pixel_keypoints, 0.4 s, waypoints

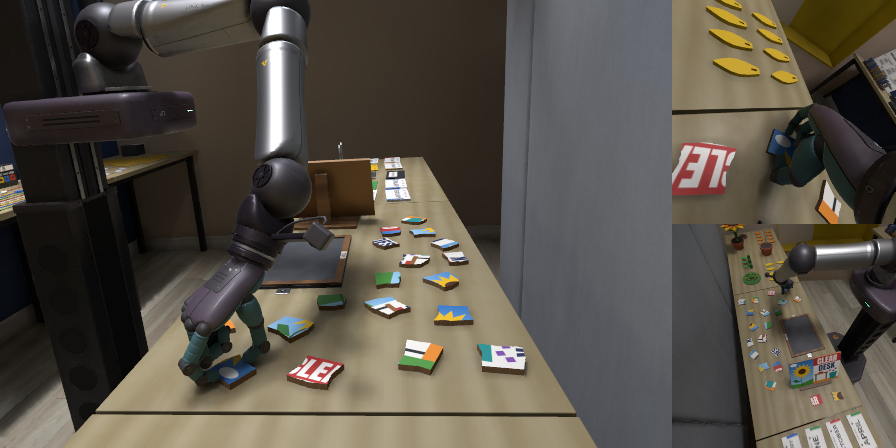R -127 182 554, 7 96 28, -73 24 -64, 20, tips 16 21 107, 17 70 108, 6 43 66, -10 40 58, -21 40 53. Base. Camera 319, -7 -96 -27

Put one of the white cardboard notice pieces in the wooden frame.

R393541551413666542398681556t500507498i501491497m500501497r500501499l500501499 B500500500
